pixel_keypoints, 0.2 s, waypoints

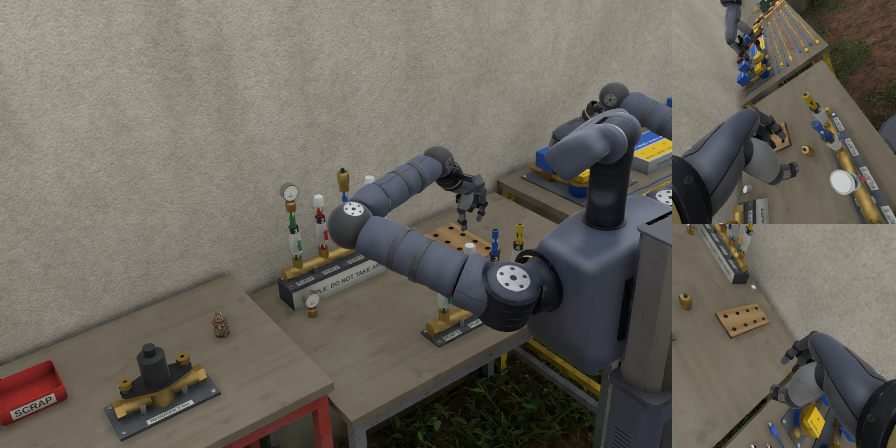R 617 -166 2012, 7 86 50, -87 -19 45, 23, tips 15 21 124, 15 73 126, 6 43 74, -10 40 66, -22 39 59. L 331 -7 1820, 8 86 50, -74 38 -55, 26, tips 15 -19 124, 15 -75 125, 6 -44 74, -10 -40 66, -22 -40 60. Base. Camera 1173, -8 -86 -50

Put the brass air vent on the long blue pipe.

R729345500733409501720405499t500500500i500500500m500500499r500500500l500500500 L634440522627506524641499520t500500500i500500500m500500500r500499500l500500499 B500500500
